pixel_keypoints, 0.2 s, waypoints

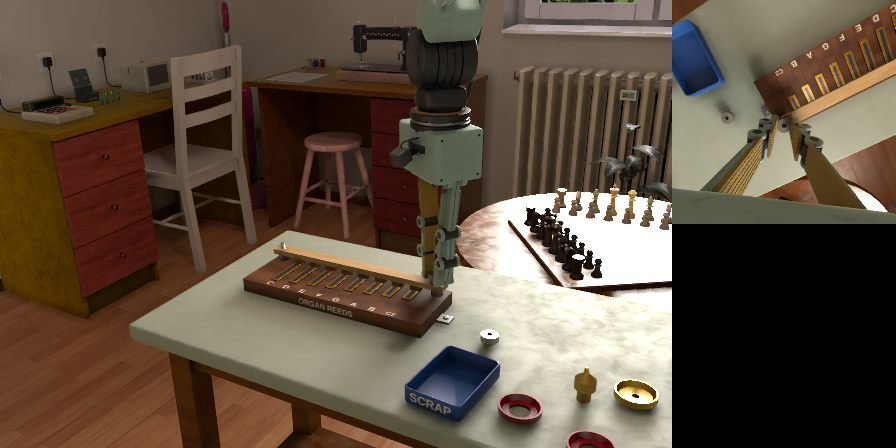R 167 71 1120, 4 93 37, -38 -33 86, 25. Base. Camera 1326, -4 -93 -37

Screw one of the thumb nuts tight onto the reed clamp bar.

R601460500602570502598555498 B500500500
